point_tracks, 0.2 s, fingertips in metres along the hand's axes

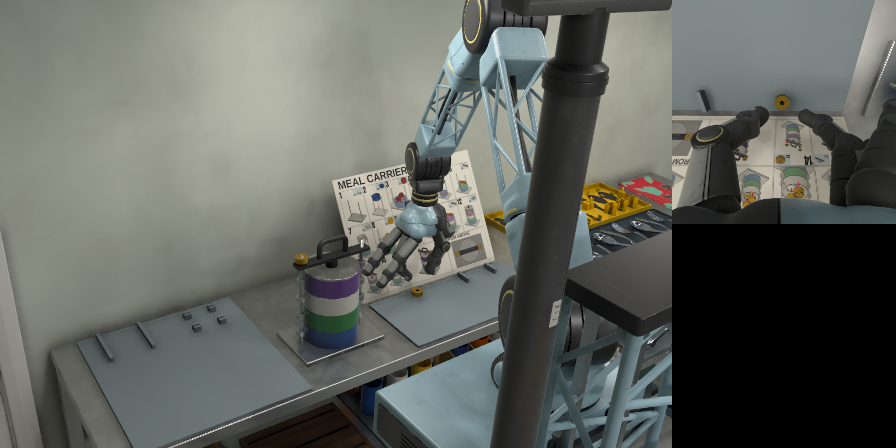R 196 106 1776, -2 90 44, -87 20 -45, 40, tips 0 -33 176, 30 125 157, 0 30 178, -30 124 157. Base. Camera 972, 2 -89 -45
0: (421.6, 222.4, 1.723)
1: (428.3, 265.1, 1.790)
2: (407.6, 271.0, 1.763)
3 thumb: (0.000, -0.033, 0.176)
4 index: (0.030, 0.125, 0.157)
5 middle: (0.000, 0.030, 0.178)
6 ring: (-0.030, 0.124, 0.157)
base: (0.000, 0.000, 0.000)

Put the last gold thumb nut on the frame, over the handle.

0: (422.2, 226.4, 1.730)
1: (428.6, 268.8, 1.797)
2: (408.3, 274.8, 1.769)
